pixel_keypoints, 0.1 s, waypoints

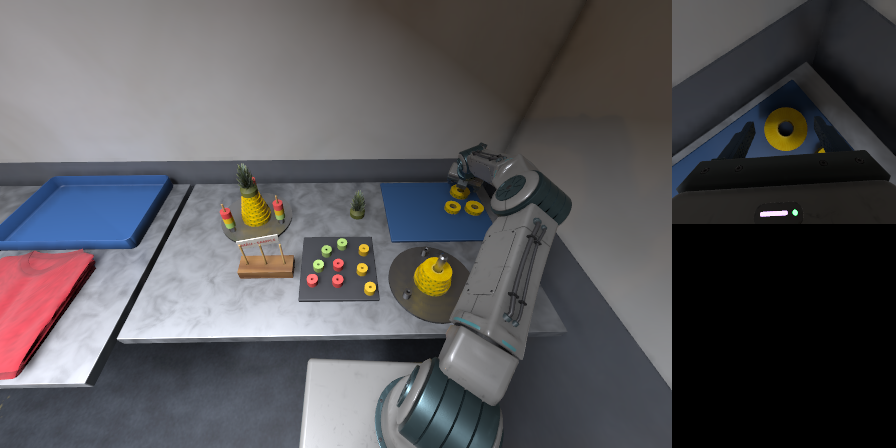R 478 -149 1013, 30 20 93, 85 39 -36, 84. Base. Camera 715, 0 -67 -75

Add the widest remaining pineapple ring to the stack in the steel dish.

R627428516610438514637452515 B500500500
